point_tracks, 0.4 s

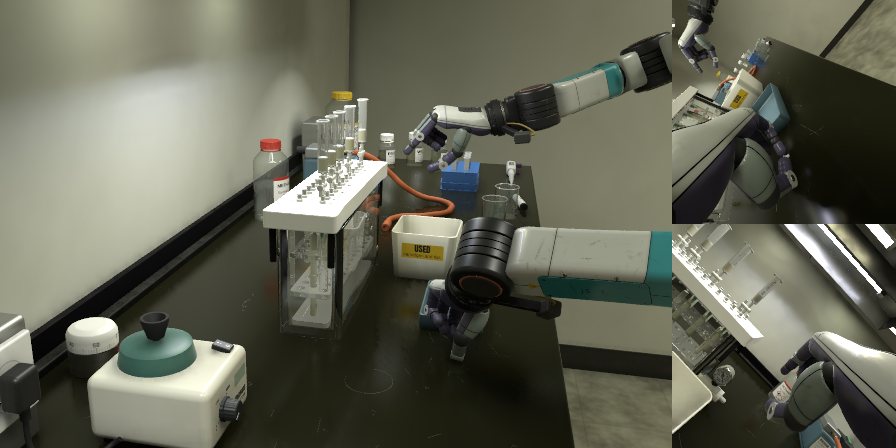R 156 -122 1284, -59 72 37, -80 -58 -16, 20, tips 15 20 122, 15 75 123, 6 36 87, -9 31 78, -18 32 70. L 161 172 952, -21 88 42, -18 39 -90, 0, tips 18 -38 104, 20 -55 103, 6 -36 86, -9 -32 78, -18 -32 70. Camera 441, 1 -96 -29
0: (463.8, 104.8, 1.239)
1: (429.2, 162.6, 1.287)
2: (411.9, 149.5, 1.280)
3: (0.015, 0.020, 0.122)
4: (0.015, 0.075, 0.123)
5: (0.006, 0.036, 0.087)
6: (-0.009, 0.031, 0.078)
7: (-0.018, 0.032, 0.070)
10: (479.9, 274.1, 0.902)
11: (453.5, 353.9, 0.943)
12: (453.9, 345.8, 0.961)
13: (0.018, -0.038, 0.104)
14: (0.020, -0.055, 0.103)
15: (0.006, -0.036, 0.086)
16: (-0.009, -0.032, 0.078)
17: (-0.018, -0.032, 0.070)

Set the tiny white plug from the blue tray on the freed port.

0: (464.0, 104.7, 1.238)
1: (429.4, 162.6, 1.286)
2: (411.9, 149.4, 1.279)
4: (0.015, 0.076, 0.123)
7: (-0.018, 0.033, 0.070)
10: (481.0, 274.5, 0.900)
11: (454.5, 354.5, 0.941)
12: (454.9, 346.2, 0.960)
13: (0.018, -0.040, 0.102)
14: (0.020, -0.052, 0.101)
16: (-0.009, -0.031, 0.076)
17: (-0.017, -0.033, 0.070)
